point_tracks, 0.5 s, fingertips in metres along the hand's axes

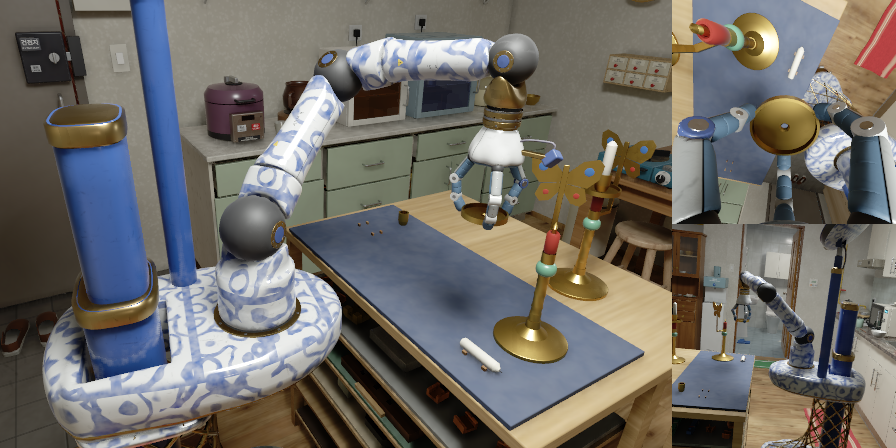R 260 -23 856, -3 90 43, -94 12 -33, 73, tips 0 -43 146, 39 23 146, -39 22 146. Base. Camera 1410, 2 -90 -43
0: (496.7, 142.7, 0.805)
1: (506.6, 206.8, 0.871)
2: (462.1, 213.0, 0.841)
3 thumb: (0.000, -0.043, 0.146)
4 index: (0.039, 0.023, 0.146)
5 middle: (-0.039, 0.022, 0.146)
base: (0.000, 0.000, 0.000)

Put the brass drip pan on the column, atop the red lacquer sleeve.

0: (547.6, 134.4, 0.810)
1: (554.2, 201.6, 0.865)
2: (511.8, 202.1, 0.857)
3 thumb: (0.000, -0.021, 0.140)
4 index: (0.010, 0.007, 0.137)
5 middle: (-0.010, 0.006, 0.137)
